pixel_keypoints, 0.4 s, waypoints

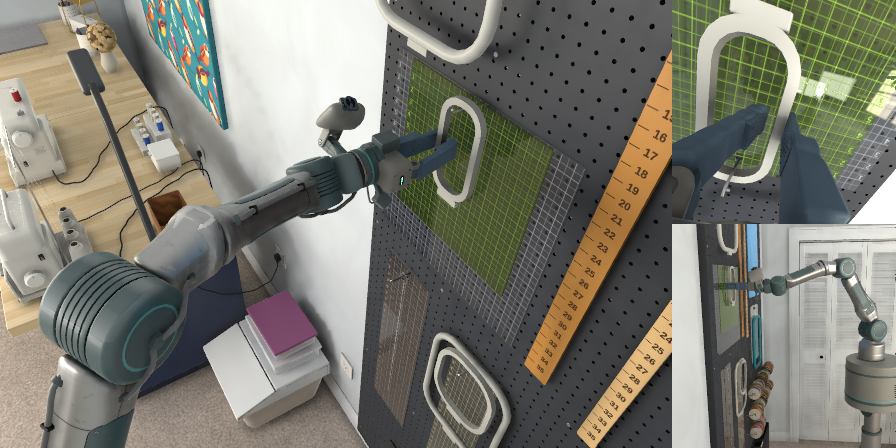R 180 -147 910, 86 -35 38, -51 -59 62, 22. Camera 2148, 1 -72 -69

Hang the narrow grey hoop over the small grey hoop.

R545403500606376507599367493
